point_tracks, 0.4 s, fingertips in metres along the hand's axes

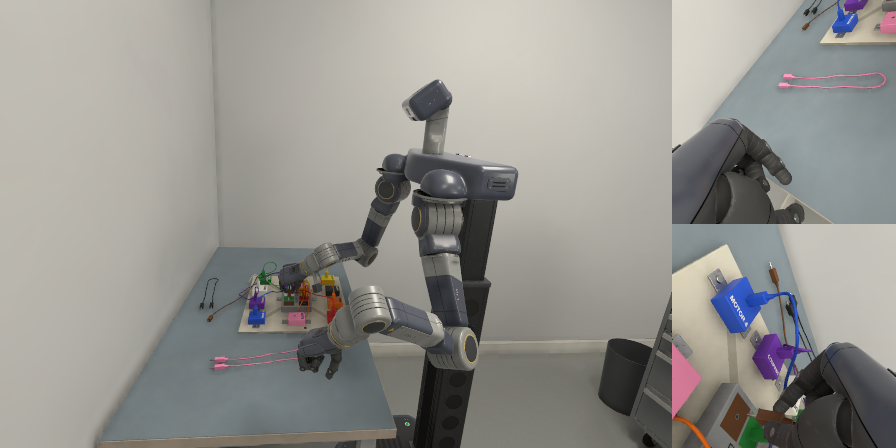R -170 241 1304, -13 64 76, -99 -5 -13, 1, tips 16 35 125, 16 57 126, 7 45 63, -10 43 56, -22 41 52. L -30 318 784, 1 92 39, 88 18 -45, 9, tips 14 -30 124, 15 -64 125, 6 -44 74, -10 -40 66, -21 -39 60. Base. Camera 1485, 5 -96 -27
0: (289.2, 271.6, 1.213)
1: (291.0, 289.6, 1.306)
2: (285.1, 289.5, 1.303)
3 thumb: (0.016, 0.035, 0.125)
4 index: (0.016, 0.057, 0.126)
5 middle: (0.007, 0.045, 0.063)
6 ring: (-0.010, 0.043, 0.056)
7 little: (-0.022, 0.041, 0.052)
10: (319.5, 324.2, 0.738)
11: (326.9, 371.6, 0.778)
12: (315.3, 366.7, 0.791)
13 thumb: (0.014, -0.030, 0.124)
14 index: (0.015, -0.064, 0.125)
15 middle: (0.006, -0.044, 0.074)
16 ring: (-0.010, -0.040, 0.066)
17 little: (-0.021, -0.039, 0.060)
base: (0.000, 0.000, 0.000)

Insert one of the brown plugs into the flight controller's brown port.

0: (288.5, 278.6, 1.209)
1: (291.0, 292.7, 1.309)
2: (285.3, 292.7, 1.306)
3 thumb: (0.017, 0.044, 0.123)
4 index: (0.018, 0.048, 0.123)
7 little: (-0.021, 0.041, 0.052)
10: (319.4, 324.3, 0.738)
11: (326.7, 371.6, 0.778)
12: (315.3, 366.8, 0.791)
13 thumb: (0.015, -0.030, 0.124)
